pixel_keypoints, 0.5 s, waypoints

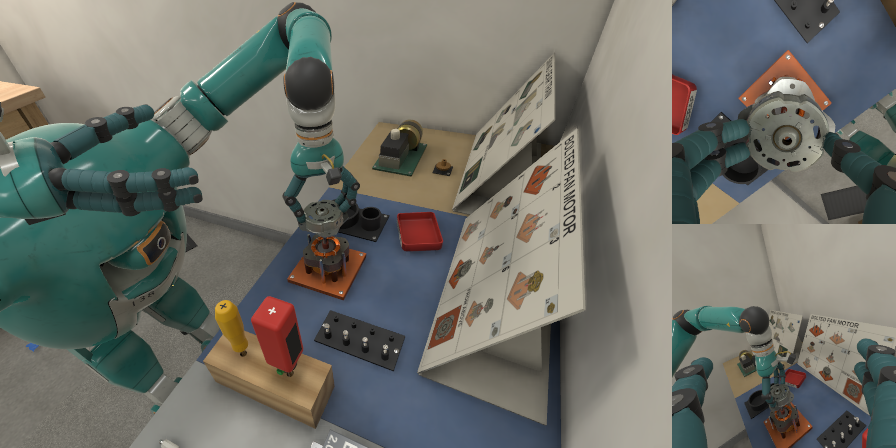R -185 -80 375, 82 -35 46, 56 63 -53, 126, tips 0 -75 146, 12 74 147, -12 74 147. L -25 -27 674, 6 75 66, -93 28 -23, 63, tips 0 42 146, 12 -37 141, -12 -37 141. Base. Camera 1387, -6 -75 -66

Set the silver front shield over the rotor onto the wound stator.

R184434500 L480412533470499529501483529t500481497i500513498m500512498 B500500500
